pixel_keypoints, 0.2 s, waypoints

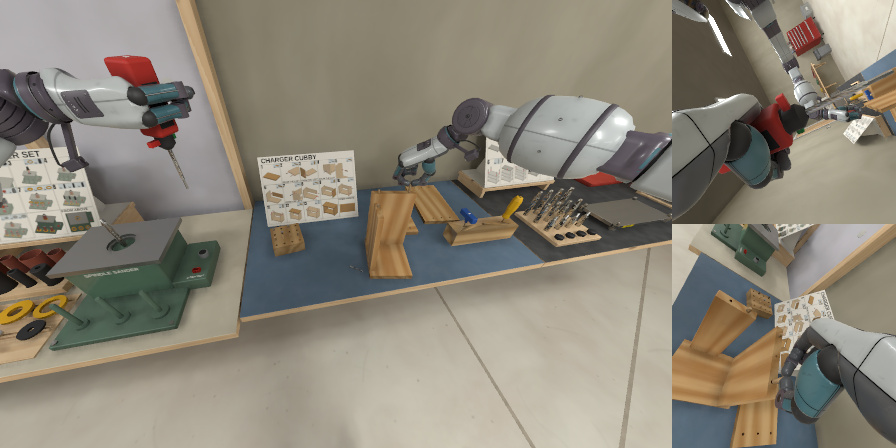R 245 -130 743, 9 59 80, -96 -16 22, 0, tips 24 46 134, 28 67 136, 9 56 79. L -261 -229 406, 56 -52 64, -82 -28 49, 0, tips 13 -57 141, 27 -38 131, 8 -44 97. Base. Head -11 41. Camera 1444, 0 -76 -66

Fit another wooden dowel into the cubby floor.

R580396502t501504498i501496497m500500499 L276329497353310499359310499t504482492i499503497m500505495 B500500500
